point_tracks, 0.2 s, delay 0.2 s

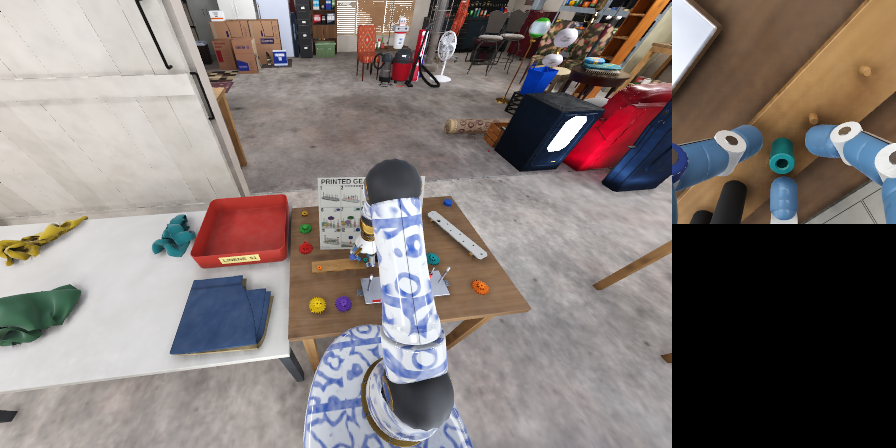R 116 140 894, 0 68 74, -32 -70 64, 32, tips 0 -24 146, 20 12 147, -21 12 146. Base. Camera 779, 0 -68 -73
0: (367.3, 239.5, 0.805)
1: (366.8, 263.4, 0.877)
2: (361.5, 253.1, 0.910)
3: (0.000, -0.024, 0.146)
4: (0.020, 0.012, 0.147)
5: (-0.021, 0.012, 0.146)
base: (0.000, 0.000, 0.000)

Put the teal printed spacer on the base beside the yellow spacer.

0: (367.3, 239.5, 0.805)
1: (366.0, 261.9, 0.882)
2: (362.3, 254.6, 0.905)
3: (0.000, -0.015, 0.147)
4: (0.013, 0.007, 0.147)
5: (-0.014, 0.009, 0.146)
